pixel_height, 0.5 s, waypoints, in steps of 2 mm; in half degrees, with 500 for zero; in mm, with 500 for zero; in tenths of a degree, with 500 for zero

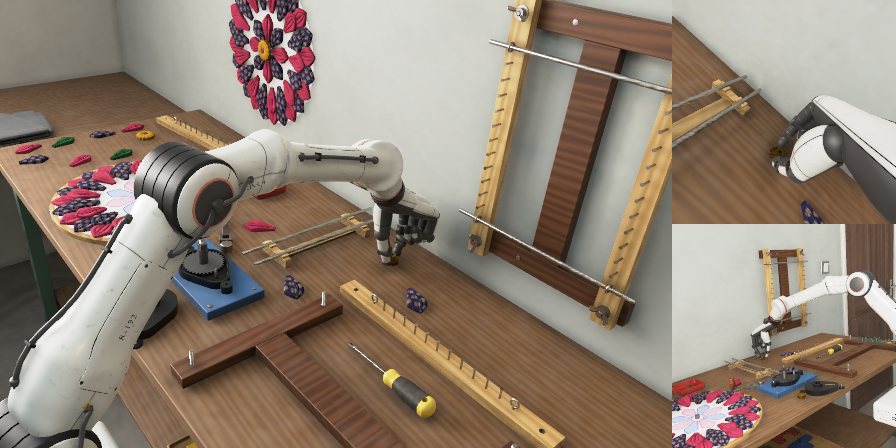R 159 697 1084, -1 100 1, 66 0 76, 8, tips 21 45 176, 25 87 178, 6 62 106, -14 57 93, -31 55 84. Base. Camera 1524, 3 50 86, 100 -5 0

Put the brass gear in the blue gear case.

R392251413500500500492t500505500i501494500m499500500r500500500l500500500 B500500500
